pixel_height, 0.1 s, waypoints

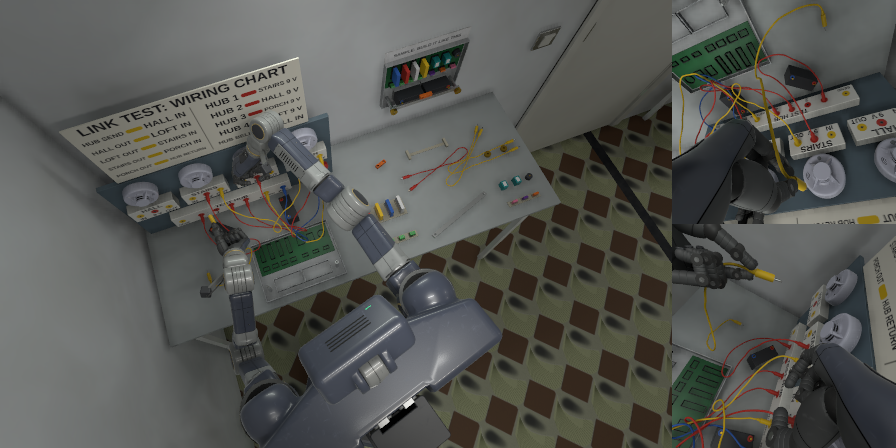R -275 1140 573, 18 98 -6, -97 17 -20, 13, tips 17 27 106, 17 67 108, 7 44 74, -10 40 66, -21 39 60. L -371 1113 417, -57 1 82, -22 -97 -14, 0, tips 15 -37 124, 17 -53 126, 6 -45 64, -10 -42 57, -22 -42 52. Base. Camera 1474, -3 93 36, 100 3 0

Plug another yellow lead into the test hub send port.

R255181334500499499501t500500501i500500500m500500500r500500499l500500500 L216227360500500500500t501491497i501510497m500500500r500501500l501501501 B500500500
